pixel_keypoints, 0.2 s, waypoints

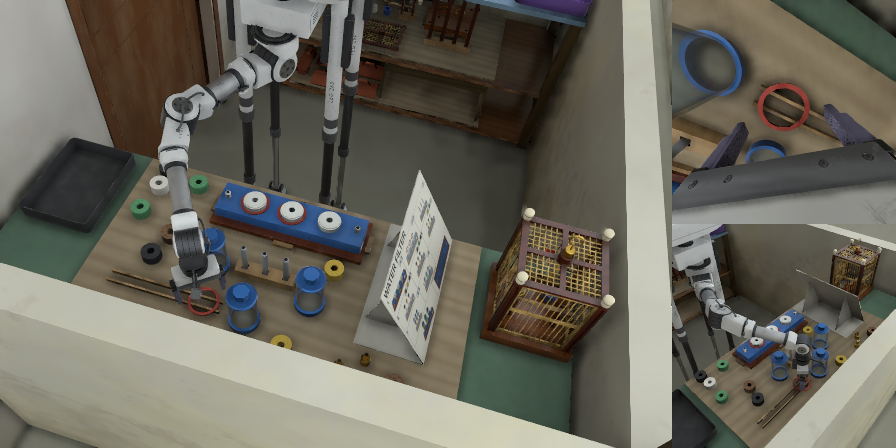R -356 179 1547, -6 60 80, -91 29 -29, 106. Base. Camera 1446, 7 -60 -80

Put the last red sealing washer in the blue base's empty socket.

R360565504388590504343613504
